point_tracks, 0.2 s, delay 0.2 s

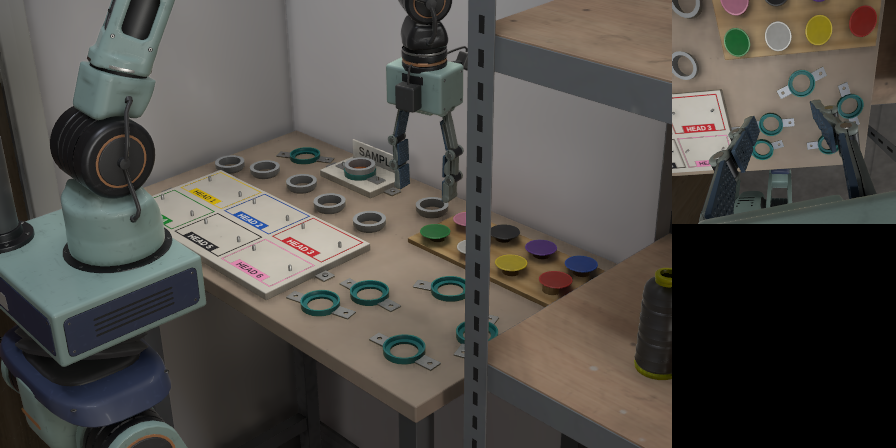R 133 -64 1604, 5 88 47, 78 26 -57, 71. Base. Camera 876, -5 -88 -47
0: (423.8, 104.2, 1.547)
1: (399.3, 172.6, 1.629)
2: (450.4, 187.2, 1.578)
base: (0.000, 0.000, 0.000)

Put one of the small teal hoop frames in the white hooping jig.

0: (449.5, 160.3, 1.506)
1: (422.2, 229.3, 1.585)
2: (478.5, 243.2, 1.539)
